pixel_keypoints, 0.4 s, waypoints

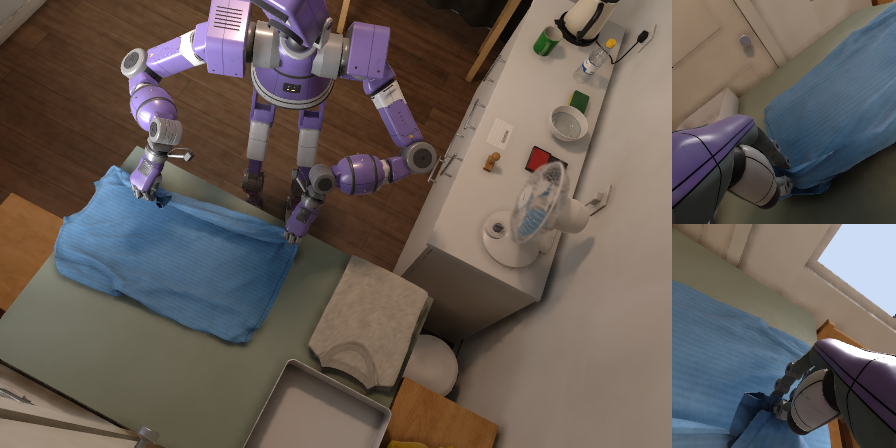R -538 -90 1594, -16 39 90, -59 70 -41, 0, tips 17 46 121, 26 57 125, 3 54 124, -13 51 122. L -134 33 1665, -20 45 87, 42 -76 49, 0, tips 15 -47 121, 22 -58 126, 4 -55 125, -12 -50 121. Base. Camera 2426, 16 -39 -91

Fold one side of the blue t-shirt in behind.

R297406463308433466302439466t502523487i494481491m501492496r500500500 L457506477455524481452532482t504476487i498523490m501510495r500500500 B500500500
